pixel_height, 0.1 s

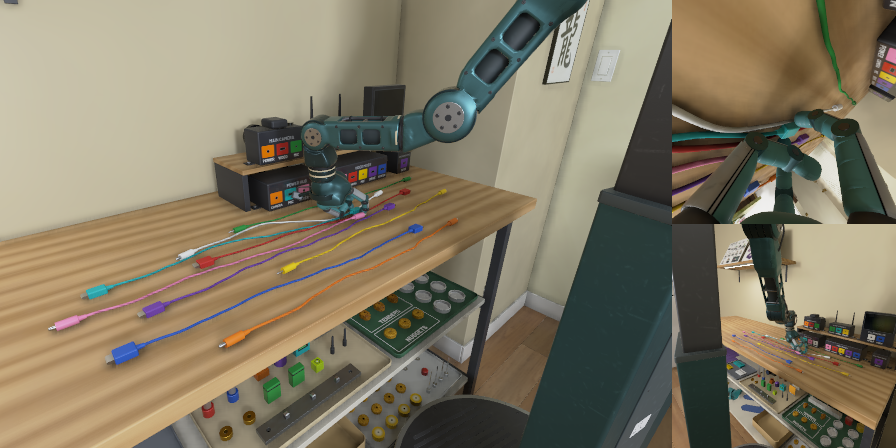R 46 364 864, 50 71 50, 50 -71 50, 34, tips 0 29 106, 20 12 152, -20 12 152. Base. Camera 370, 0 42 91, 100 -1 0

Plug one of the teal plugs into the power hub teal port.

R352211006500500500499t500500500i496497500m499501501 B500500500
